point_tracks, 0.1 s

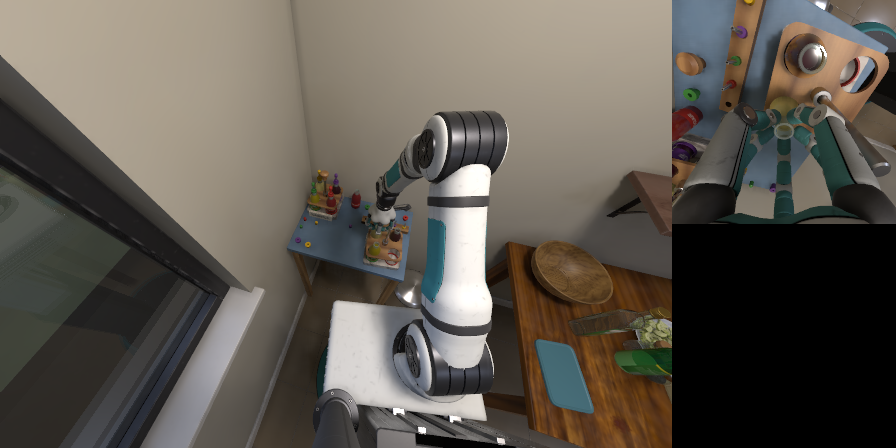R 181 11 960, 2 54 84, -74 57 -35, 24, tips 0 -19 146, 18 -6 147, 11 17 146, -12 17 147, -19 -7 147. Base. Camera 945, 0 -55 -83
0: (381.7, 209.0, 0.859)
1: (380.9, 222.7, 0.967)
2: (373.9, 228.7, 0.952)
3: (0.000, -0.019, 0.146)
4: (0.018, -0.006, 0.147)
5: (0.011, 0.017, 0.146)
6: (-0.012, 0.017, 0.147)
7: (-0.019, -0.007, 0.147)
base: (0.000, 0.000, 0.000)

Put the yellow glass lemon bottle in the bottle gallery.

0: (382.1, 207.8, 0.853)
1: (382.1, 221.1, 0.964)
2: (373.3, 228.5, 0.945)
3: (0.000, -0.026, 0.146)
4: (0.024, -0.008, 0.147)
5: (0.015, 0.022, 0.147)
6: (-0.016, 0.022, 0.147)
7: (-0.025, -0.009, 0.147)
